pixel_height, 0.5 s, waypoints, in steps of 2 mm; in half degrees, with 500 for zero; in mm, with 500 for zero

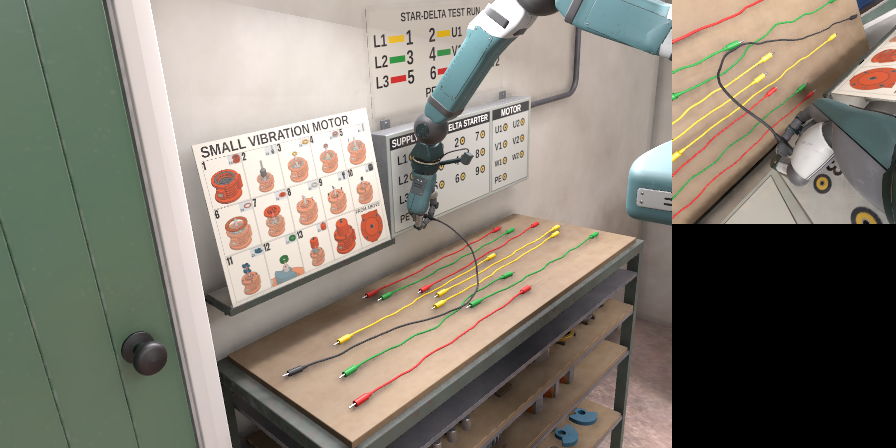R 187 451 1271, 25 78 58, -60 59 -53, 0, tips 18 36 105, 19 58 107, 6 45 63. Camera 1472, -3 33 94, 100 9 0

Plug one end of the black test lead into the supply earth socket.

R425218510499495498499t501504498i501495497m500500500
